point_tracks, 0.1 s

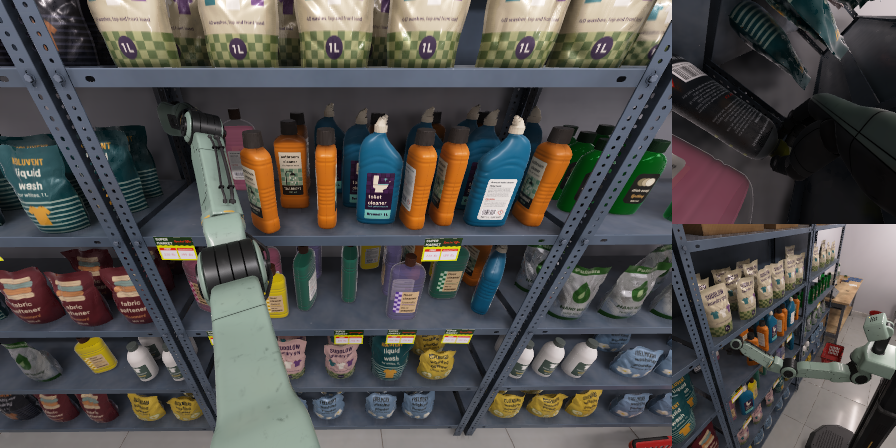R -414 -315 784, -1 -55 84, -100 1 0, 27, tips 20 32 149, 31 79 150, 9 77 150, -13 49 72. Base. Head 0 31. Camera 1512, 0 -85 -52
0: (173.6, 126.0, 0.684)
1: (201.9, 115.9, 0.785)
2: (186.0, 116.0, 0.784)
3: (0.020, 0.032, 0.149)
4: (0.031, 0.079, 0.150)
5: (0.009, 0.077, 0.150)
6: (-0.013, 0.049, 0.072)
base: (0.000, 0.000, 0.000)
head: (0.000, 0.550)

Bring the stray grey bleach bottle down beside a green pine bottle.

0: (171.5, 124.7, 0.670)
1: (197.6, 114.3, 0.770)
2: (186.5, 114.2, 0.770)
3: (0.022, 0.061, 0.139)
4: (0.029, 0.063, 0.145)
5: (0.008, 0.063, 0.144)
6: (-0.013, 0.050, 0.069)
